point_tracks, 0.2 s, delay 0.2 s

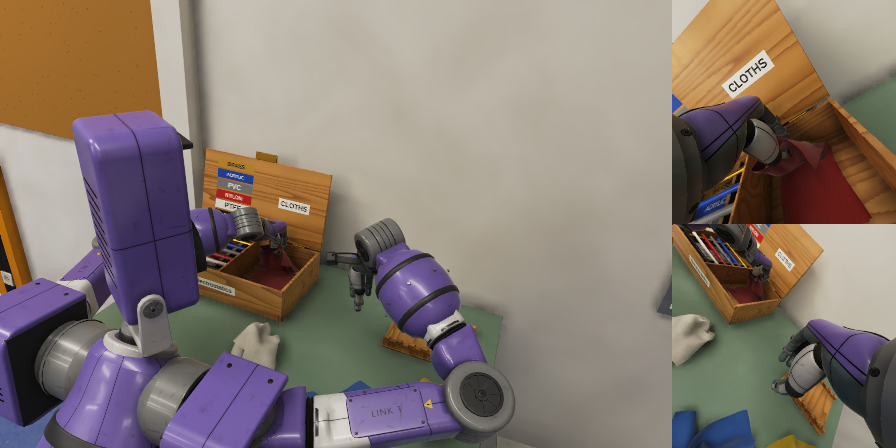R 44 156 984, -6 89 45, -5 -46 89, 30, tips 15 24 124, 21 69 125, 4 69 125, -12 70 122. L -161 77 1339, 4 73 68, -34 65 -68, 0, tips 15 -39 123, 21 -54 125, 4 -55 124, -13 -51 122. Base. Camera 787, 6 -89 -46
0: (360.6, 248.0, 0.930)
1: (356.9, 304.5, 0.962)
2: (354.8, 290.3, 1.006)
3: (0.015, 0.024, 0.124)
4: (0.021, 0.069, 0.125)
5: (0.004, 0.069, 0.125)
6: (-0.012, 0.070, 0.122)
10: (273.2, 219.3, 1.257)
11: (277.2, 252.5, 1.332)
12: (280.1, 247.6, 1.345)
13: (0.015, -0.039, 0.123)
14: (0.021, -0.054, 0.125)
15: (0.004, -0.055, 0.124)
16: (-0.013, -0.051, 0.122)
base: (0.000, 0.000, 0.000)

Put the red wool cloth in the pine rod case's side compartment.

0: (360.7, 248.0, 0.930)
1: (357.0, 304.6, 0.962)
2: (354.9, 290.3, 1.007)
4: (0.021, 0.070, 0.125)
10: (271.4, 222.9, 1.252)
11: (275.4, 255.6, 1.328)
12: (278.3, 250.7, 1.342)
13: (0.016, -0.046, 0.121)
14: (0.021, -0.050, 0.123)
15: (0.004, -0.053, 0.124)
